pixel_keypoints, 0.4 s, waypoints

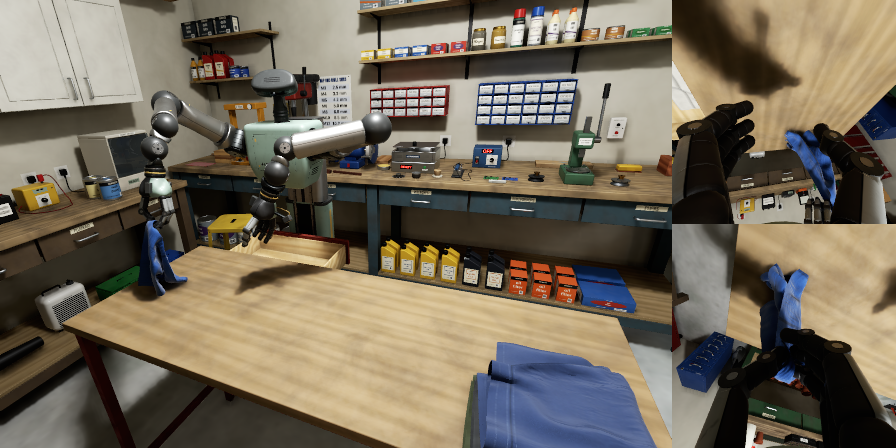R -573 -2 1116, -6 98 17, 100 5 8, 0, tips 0 -5 142, 23 5 144, 0 14 147, -23 6 145. L -267 48 1136, -38 87 32, -35 18 -92, 69, tips 0 44 145, 23 -43 146, 0 -42 146, -23 -42 146. Base. Camera 1463, -5 -93 -37

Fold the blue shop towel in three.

R323420499319476491324477493t500509496i500498499m500490497r500498499 L428477492405529490422518498t500500500i500500500m500500500r500500500 B500500500
